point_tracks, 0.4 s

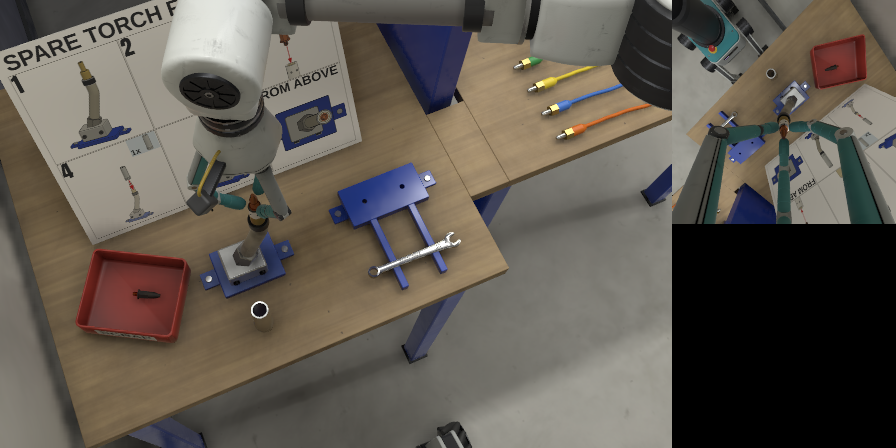R -96 -28 840, -1 36 93, -65 -71 27, 17, tips 0 -15 199, 13 8 200, -13 8 199. Camera 980, 1 -37 -93
0: (240.8, 151.4, 0.728)
1: (262.4, 210.1, 0.835)
2: (242.3, 187.5, 0.845)
3: (0.000, -0.015, 0.199)
4: (0.013, 0.008, 0.200)
5: (-0.013, 0.008, 0.199)

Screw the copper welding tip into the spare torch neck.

0: (240.8, 151.5, 0.728)
1: (257.7, 204.8, 0.837)
2: (247.0, 192.7, 0.843)
3: (0.000, -0.007, 0.199)
4: (0.006, 0.004, 0.200)
5: (-0.005, 0.003, 0.199)
